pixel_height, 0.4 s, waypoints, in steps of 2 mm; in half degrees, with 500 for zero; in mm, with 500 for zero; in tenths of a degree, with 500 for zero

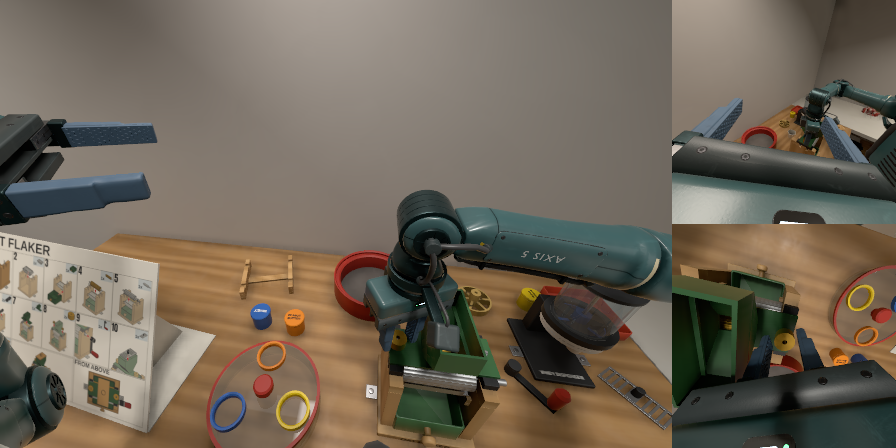R 96 363 231, -1 100 0, -95 -1 -31, 35. L -190 81 239, 90 7 44, 43 12 -90, 110. Base. Camera 1434, 0 56 83, 100 0 0

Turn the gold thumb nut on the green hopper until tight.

R398336535501414499478 L136155676
